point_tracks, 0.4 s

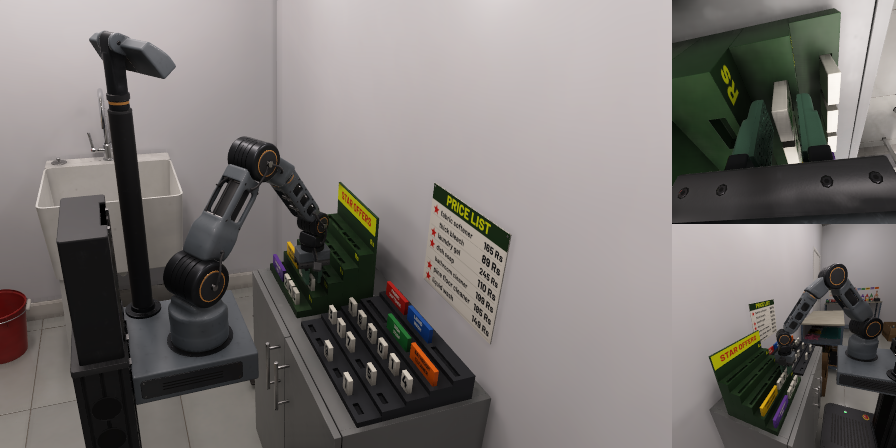R -74 163 1732, -4 90 43, -93 12 -34, 25. Base. Camera 978, 4 -91 -42
0: (311.5, 241.5, 1.681)
1: (317.5, 275.6, 1.739)
2: (303.5, 277.7, 1.724)
base: (0.000, 0.000, 0.000)

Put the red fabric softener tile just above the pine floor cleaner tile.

0: (316.2, 229.1, 1.657)
1: (322.2, 264.1, 1.716)
2: (308.0, 266.3, 1.700)
